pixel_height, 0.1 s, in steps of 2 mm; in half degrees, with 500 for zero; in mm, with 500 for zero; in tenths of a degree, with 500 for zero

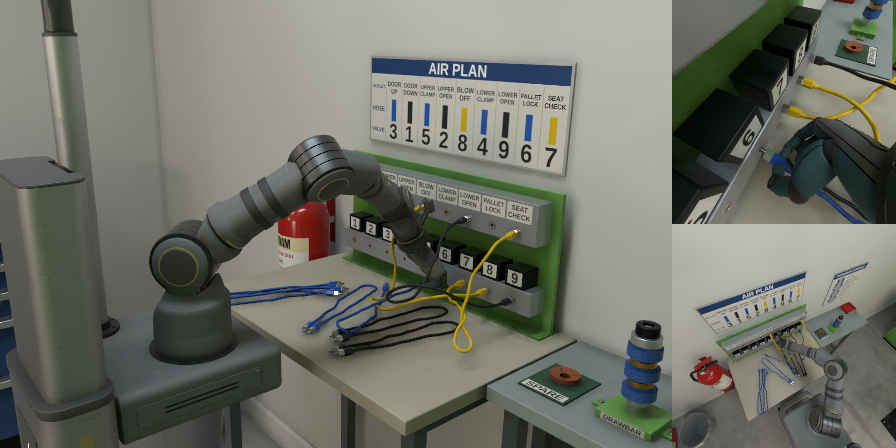R 212 517 1331, 13 73 67, 53 51 -67, 3, tips 14 27 92, 15 46 93, 5 37 52. Base. Camera 1426, 0 28 96, 100 0 0

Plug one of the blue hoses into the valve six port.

R434278457500500500497t504525484i506478479m500500500 B500500500
